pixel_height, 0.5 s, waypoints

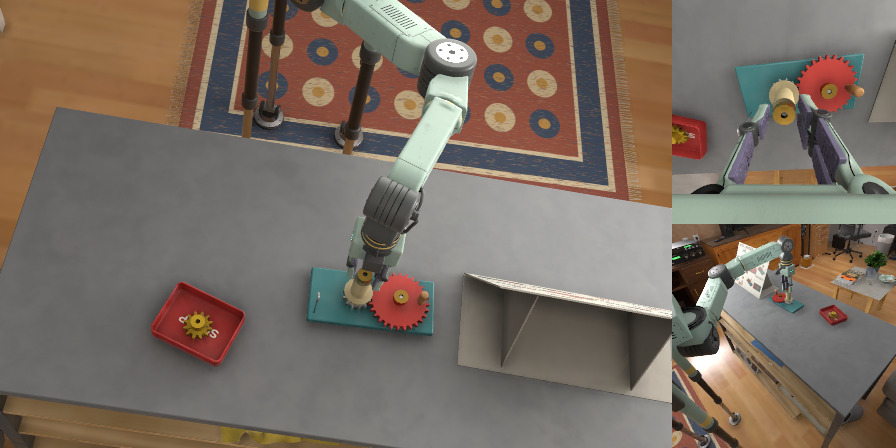R 228 1334 644, 0 100 0, 98 0 -18, 36. Base. Camera 1461, 11 87 48, 99 -13 0

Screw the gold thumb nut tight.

R365272128500399500500 B500500500
